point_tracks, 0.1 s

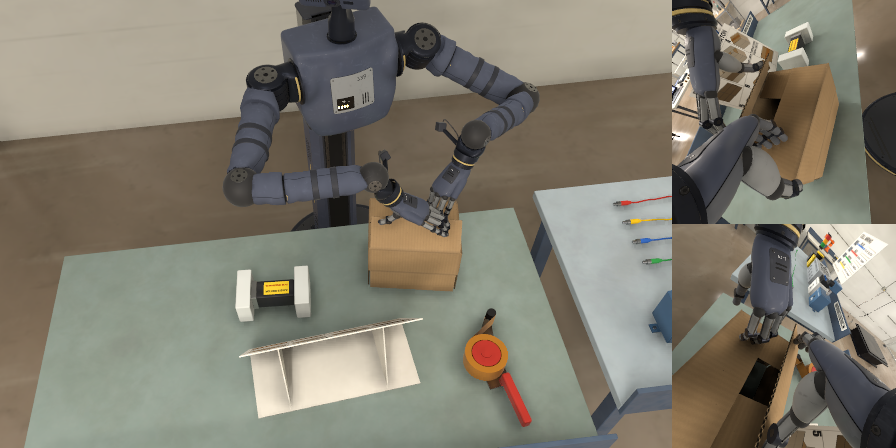R 202 8 1587, 4 62 78, 99 7 -11, 96, tips 13 -36 106, 19 130 107, 4 129 109, -12 130 105, -30 124 84. L 295 -63 1668, 15 53 83, 72 -64 27, 64, tips 15 -7 124, 21 -84 126, 4 -87 125, -13 -87 122, -27 -89 109. Base. Camera 2273, -4 -62 -79
0: (415.2, 195.5, 1.493)
1: (390.2, 224.2, 1.594)
2: (434.9, 227.6, 1.580)
3: (0.013, -0.036, 0.106)
4: (0.019, 0.130, 0.107)
5: (0.004, 0.129, 0.109)
6: (-0.012, 0.130, 0.105)
7: (-0.030, 0.124, 0.084)
10: (442.5, 173.8, 1.568)
11: (452.9, 190.5, 1.679)
12: (432.3, 209.6, 1.656)
13: (0.015, -0.007, 0.124)
14: (0.021, -0.084, 0.126)
15: (0.004, -0.087, 0.125)
16: (-0.013, -0.087, 0.122)
17: (-0.027, -0.089, 0.109)
base: (0.000, 0.000, 0.000)

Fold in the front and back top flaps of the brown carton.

0: (415.0, 200.6, 1.525)
1: (390.3, 228.2, 1.625)
2: (434.2, 231.5, 1.612)
3: (0.016, -0.036, 0.107)
4: (0.022, 0.129, 0.108)
10: (442.4, 177.1, 1.575)
11: (454.1, 191.8, 1.687)
12: (432.5, 212.6, 1.665)
13: (0.015, -0.007, 0.125)
14: (0.020, -0.091, 0.125)
15: (0.004, -0.090, 0.126)
17: (-0.028, -0.089, 0.109)
base: (0.000, 0.000, -0.001)
